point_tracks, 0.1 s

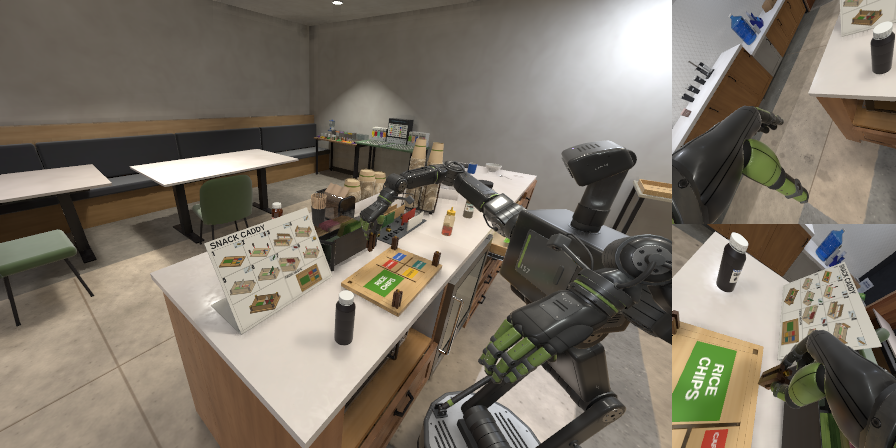R 136 47 1085, -5 89 45, -86 19 -47, 9, tips 16 29 124, 16 61 125, 7 45 63, -10 43 56, -22 42 51. L 303 222 462, -4 91 42, 99 -2 14, 96, tips 15 12 123, 21 -106 124, 4 -106 125, -13 -107 122, -28 -104 102. Base. Camera 888, 4 -90 -43
0: (373.4, 206.8, 1.031)
1: (373.0, 234.4, 1.092)
2: (366.9, 236.0, 1.078)
3: (0.016, 0.029, 0.124)
4: (0.016, 0.061, 0.125)
5: (0.007, 0.045, 0.063)
6: (-0.010, 0.043, 0.056)
7: (-0.022, 0.042, 0.051)
10: (543.6, 300.0, 0.412)
11: (549.4, 354.5, 0.470)
12: (486.3, 361.0, 0.454)
13: (0.015, 0.012, 0.123)
14: (0.021, -0.106, 0.124)
15: (0.004, -0.106, 0.125)
16: (-0.013, -0.107, 0.122)
17: (-0.028, -0.104, 0.102)
base: (0.000, 0.000, 0.000)

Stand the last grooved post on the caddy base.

0: (363.9, 213.7, 1.008)
1: (362.4, 241.7, 1.067)
2: (358.7, 243.2, 1.055)
3: (0.017, 0.039, 0.122)
4: (0.017, 0.050, 0.122)
10: (543.9, 300.1, 0.412)
11: (549.6, 354.6, 0.470)
12: (486.4, 361.1, 0.454)
